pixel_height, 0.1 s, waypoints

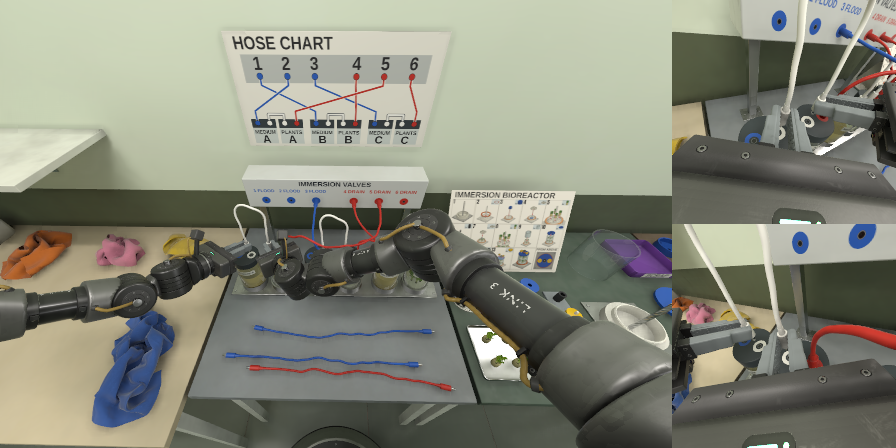R -198 575 486, -49 36 79, 85 0 53, 12. L -274 575 485, 53 35 78, 83 -1 -56, 12. Base. Head 0 45. Camera 783, 0 70 71, 100 0 0

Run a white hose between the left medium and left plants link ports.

R269245206500500500488 L244245207500500500488 B500500500
